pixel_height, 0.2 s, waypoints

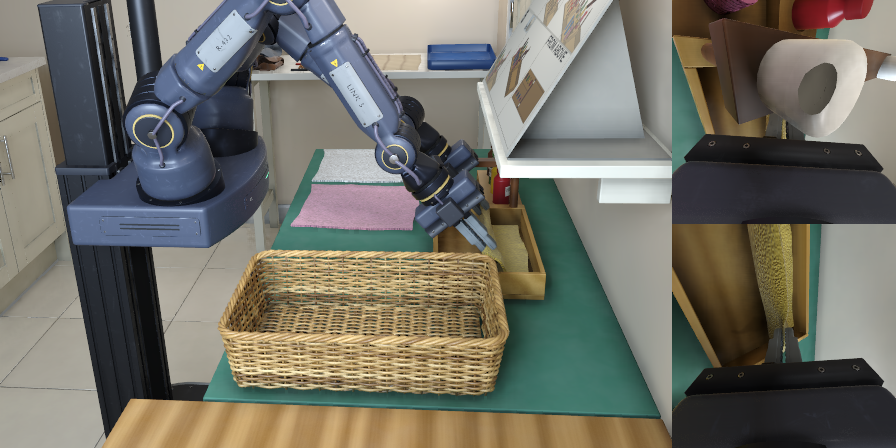R 233 531 1155, 66 75 -8, 75 -66 -9, 4. L 255 533 1335, 65 76 -8, 75 -66 -9, 5. Base. Camera 611, -1 39 92, 100 4 0

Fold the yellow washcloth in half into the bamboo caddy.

R470259051501500509497 L466218050501500509502 B500500501
